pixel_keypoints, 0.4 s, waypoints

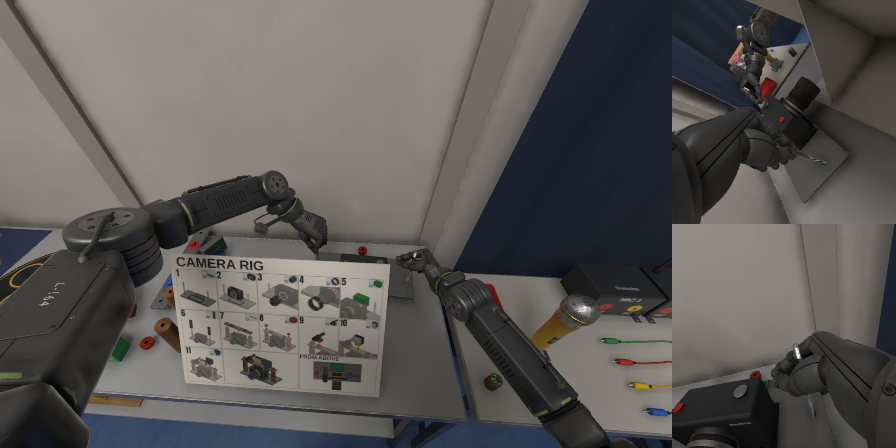R 169 98 707, -74 12 67, 45 -66 61, 0, tips 13 34 104, 20 42 106, 5 40 105, -9 35 50, -18 34 47. L -56 63 707, 2 64 77, -96 -19 19, 0, tips 16 -38 105, 20 -44 106, 3 -37 103, -11 -38 102, -23 -40 92. Base. Camera 1466, 0 -72 -70

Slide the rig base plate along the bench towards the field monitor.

R594553500547563489550552497t500504499i500496499m500497499r500499501l500500500 L466478532467522528475524529t500475488i496517492m501502499r500500500l500500500 B500500500
